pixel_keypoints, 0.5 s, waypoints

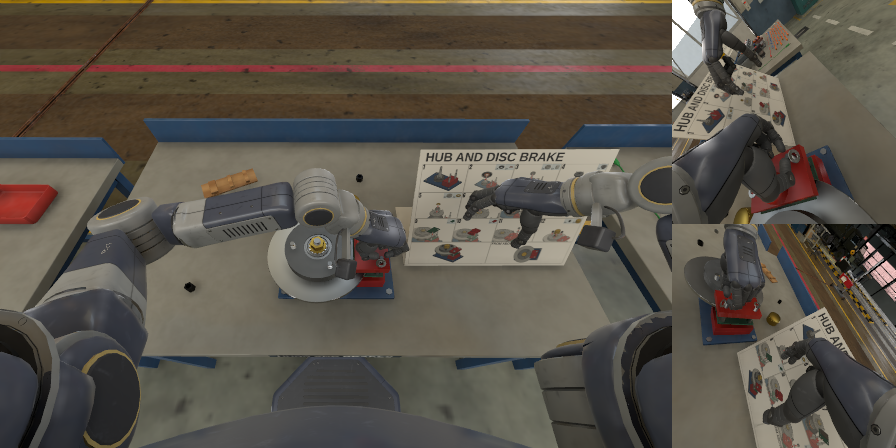R 309 6 523, 0 54 84, -71 -59 38, 82, tips 15 -2 125, 24 95 126, 6 95 126, -10 40 66, -22 39 59. L 96 69 561, 5 53 85, -99 14 -3, 3, tips 17 -33 105, 19 -58 106, 6 -44 66, -10 -42 58, -22 -41 53. Base. Head 0 57. Camera 653, 0 -54 -84

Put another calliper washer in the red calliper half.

R692444500679526502632482498t500499500i500500500m500500500r500500500l500500500 L552489499541537499548536497t500495502i500504501m500501508r500502508l500503507 B500500500
